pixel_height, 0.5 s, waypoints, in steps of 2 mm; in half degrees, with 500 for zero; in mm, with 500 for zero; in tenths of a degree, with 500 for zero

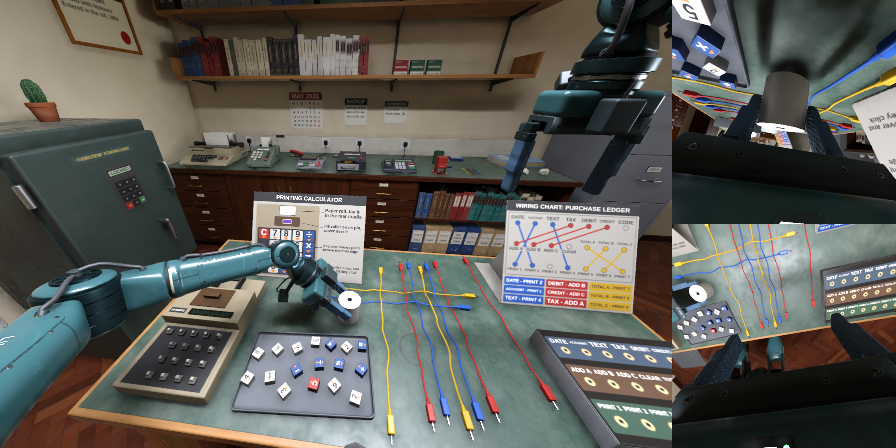R 325 120 321, 0 100 0, 100 0 -7, 110. L 24 461 385, 68 73 -4, 6 -1 100, 55. Base. Camera 1316, 0 51 86, 100 0 0

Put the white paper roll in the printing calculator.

R551183599 L306278459499508562486
